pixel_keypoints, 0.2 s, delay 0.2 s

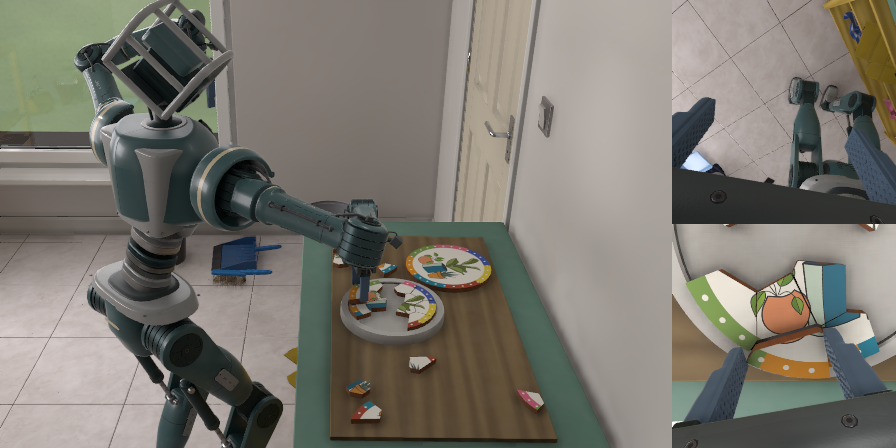R 59 157 1776, -1 88 47, 22 46 -86, 65. L -385 -352 2021, -1 89 46, 71 33 -62, 110. Base. Camera 1033, 1 -89 -47

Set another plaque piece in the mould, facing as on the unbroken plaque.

R524534502519585500526611504 L359248500 B500500500
